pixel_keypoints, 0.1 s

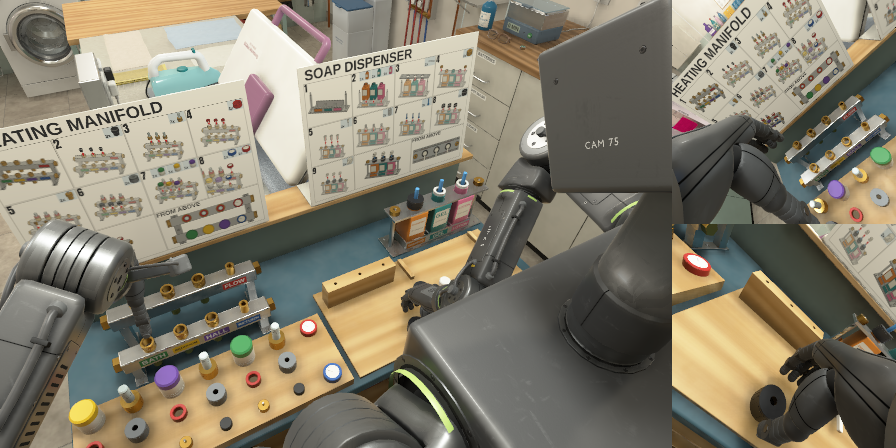R 165 196 874, -1 72 70, -45 -62 64, 55, tips 12 5 104, 18 73 105, 3 73 106, -11 73 102, -23 74 92. L -258 100 560, -1 72 69, 46 62 -64, 81, tips 13 10 103, 18 -89 104, 3 -90 105, -11 -90 102, -24 -88 86. Base. Camera 794, 1 -72 -69

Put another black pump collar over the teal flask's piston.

R588594512588665515570628506t500505500i500495500m501495499r500495500l500497500 L270517500310657500298573500 B500500500
